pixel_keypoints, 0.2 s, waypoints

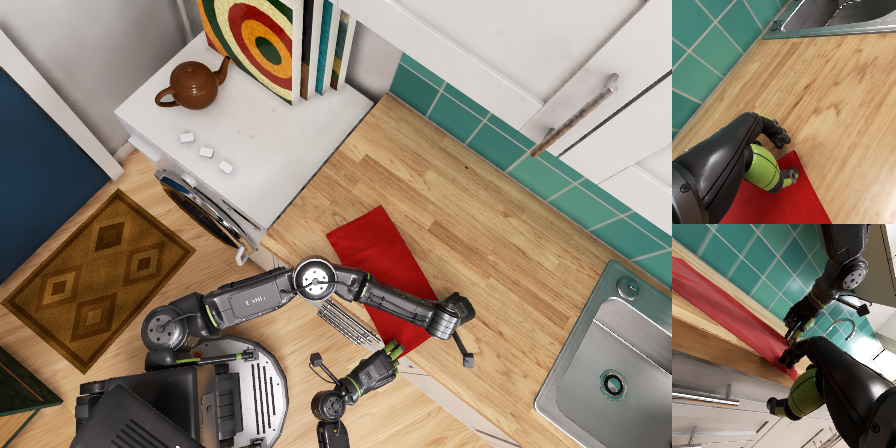R 129 338 1150, 40 -3 92, 74 -58 -34, 55, tips 15 12 124, 23 82 125, 6 82 125, -10 40 66, -21 39 59. L 302 257 1165, -14 38 92, -87 40 -29, 37, tips 15 -21 124, 24 -73 125, 6 -73 125, -10 -40 66, -21 -39 59. Camera 2083, 10 -29 -95

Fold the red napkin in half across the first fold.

R533713500538699499558681502t500500500i500500500m500498500r500500500l500500500 L629631505601651503621634505t500500500i500500500m500500500r500500500l500500500
